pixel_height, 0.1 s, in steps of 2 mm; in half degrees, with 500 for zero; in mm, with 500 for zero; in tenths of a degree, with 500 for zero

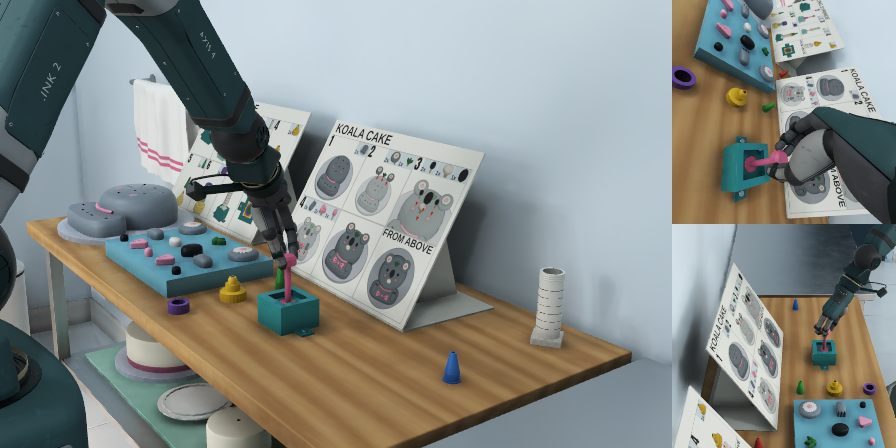R -77 373 1167, 25 97 -3, 12 0 99, 22, tips 15 28 125, 21 63 125, 4 66 125. Base. Camera 1285, 0 27 96, 100 -1 0

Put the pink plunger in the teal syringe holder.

R284245464500501500508t500495500i500505500m500505500 B500500500
